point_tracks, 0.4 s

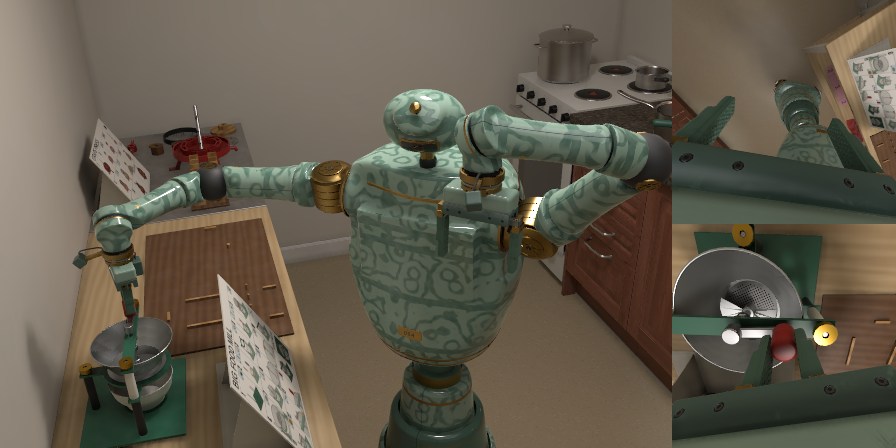R -481 188 1687, 4 89 45, -43 -39 81, 26. L 233 53 1200, 3 91 42, -85 -20 48, 110. Base. Camera 1168, -6 -88 -47
0: (118.7, 259.2, 1.633)
1: (129.8, 308.9, 1.669)
2: (125.9, 299.3, 1.706)
10: (480.2, 187.4, 1.149)
11: (439.7, 246.5, 1.231)
12: (514.2, 263.8, 1.168)
base: (0.000, 0.000, 0.000)

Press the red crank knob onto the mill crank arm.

0: (117.9, 257.5, 1.629)
1: (128.6, 306.1, 1.669)
2: (125.5, 298.4, 1.699)
10: (479.5, 187.4, 1.149)
11: (439.1, 246.4, 1.231)
12: (513.6, 263.8, 1.168)
